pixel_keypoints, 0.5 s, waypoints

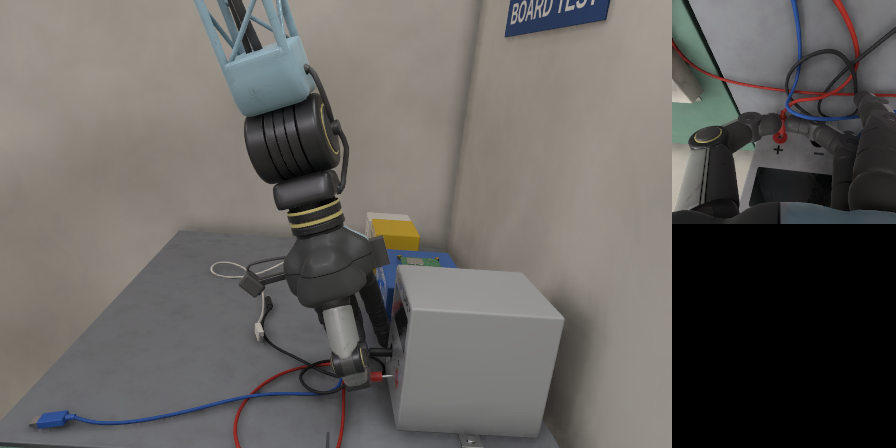R 29 173 592, 27 95 17, 6 -19 98, 3, tips 0 -15 159, 30 96 176, 0 11 161, -30 96 176. Camera 378, 7 -95 -29

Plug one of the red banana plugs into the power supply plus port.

R499584489526734497526722490t500513492i500499501m500480487r500499500
